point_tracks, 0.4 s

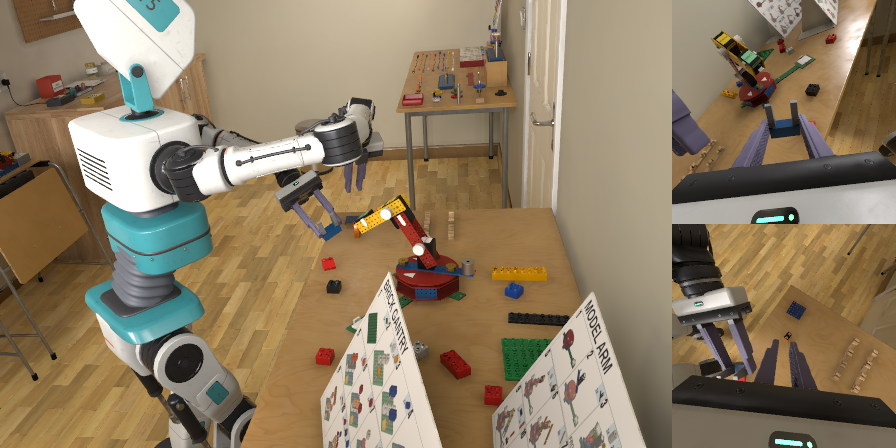R 48 -104 1701, -4 66 75, 96 -18 22, 20. L -21 7 1668, 58 71 -41, -81 55 -20, 53. Base. Camera 1607, -10 -90 -42
0: (355.5, 152.5, 1.610)
1: (345.6, 186.3, 1.696)
2: (359.5, 183.8, 1.705)
10: (302.4, 195.0, 1.717)
11: (316.1, 233.1, 1.661)
12: (338.2, 218.3, 1.675)
base: (0.000, 0.000, 0.000)

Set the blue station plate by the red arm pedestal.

0: (359.0, 152.9, 1.706)
1: (355.8, 187.5, 1.787)
2: (369.6, 186.6, 1.783)
10: (301.4, 196.6, 1.676)
11: (317.2, 238.9, 1.651)
12: (332.9, 224.3, 1.625)
